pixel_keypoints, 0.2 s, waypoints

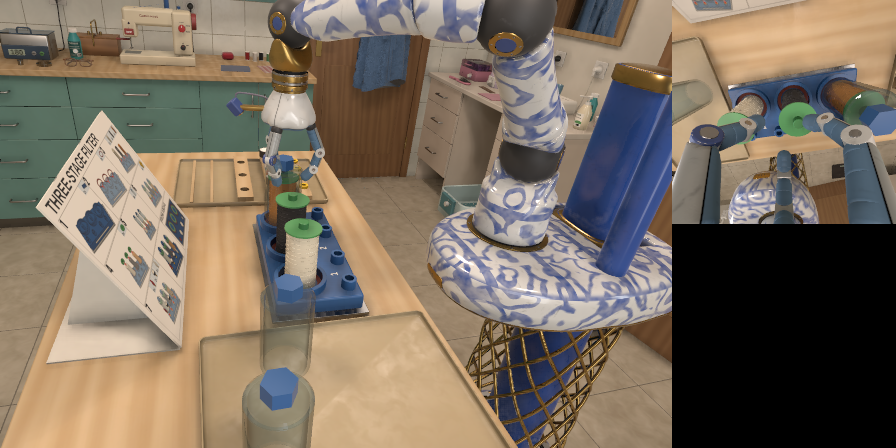R -90 -94 824, -9 87 49, 42 -42 81, 50, tips 0 -33 147, 29 16 147, -28 16 147. Base. Camera 552, 9 -87 -49

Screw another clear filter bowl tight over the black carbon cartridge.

R454348418457467417446438428t500501499i501498499m500500500 B500500500
